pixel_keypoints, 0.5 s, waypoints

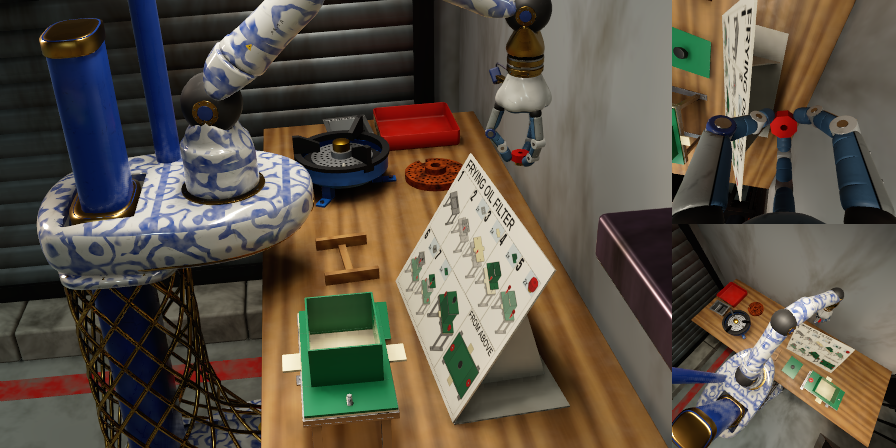R 319 -121 1475, 6 87 49, 99 2 -16, 25, tips 0 -21 146, 19 10 146, -17 10 146. Base. Camera 939, -6 -87 -49

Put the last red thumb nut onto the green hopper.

R654355378643460384662462383t500510496i486493494m515492492 B500500500
